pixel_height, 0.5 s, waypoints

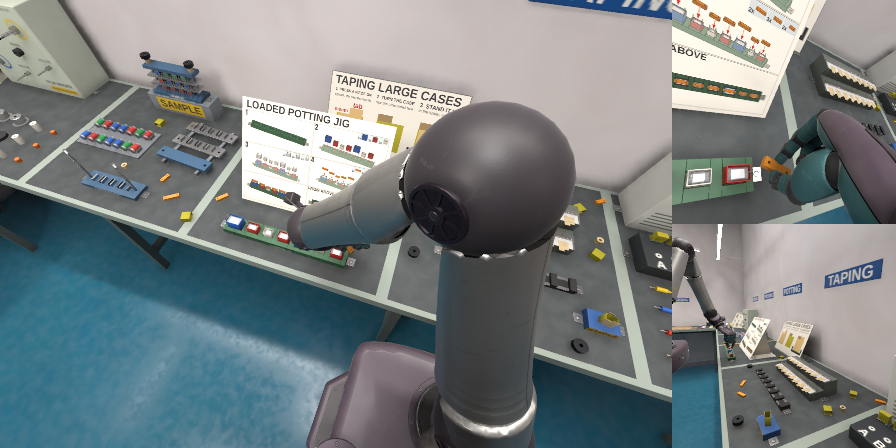R 31 642 359, 0 100 0, 77 0 64, 2, tips 15 33 124, 16 57 126, 6 44 71, -10 40 63, -22 39 57. Base. Head 20 57. Camera 742, 0 84 55, 100 0 0

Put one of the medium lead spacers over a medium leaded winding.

R294227098499454500498t501504499i501495499m500500500r500500501l500500500 B500500500 E499500
